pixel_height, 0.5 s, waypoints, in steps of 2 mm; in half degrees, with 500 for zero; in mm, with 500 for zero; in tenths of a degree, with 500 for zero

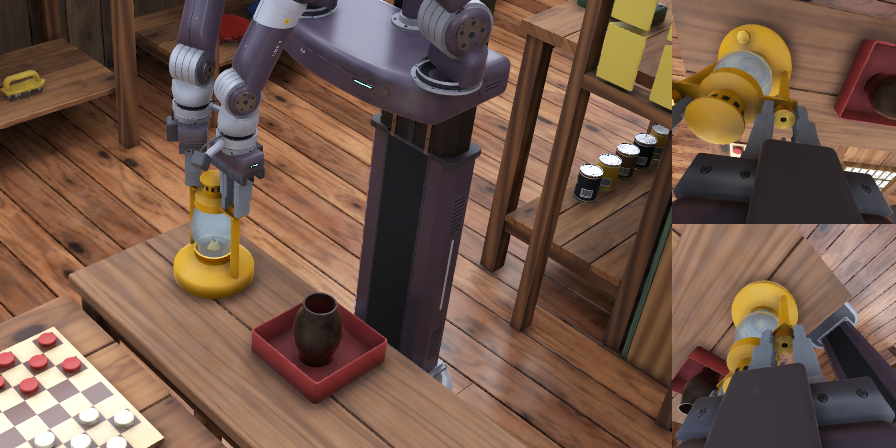R -187 987 1499, 0 100 0, -12 0 99, 23. L -102 986 1408, 0 100 0, 67 0 -74, 25. Base. Camera 1983, 4 58 81, 100 -8 0

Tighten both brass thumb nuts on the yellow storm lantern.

R193174498500504500515 L235204499500503500515 B500500500
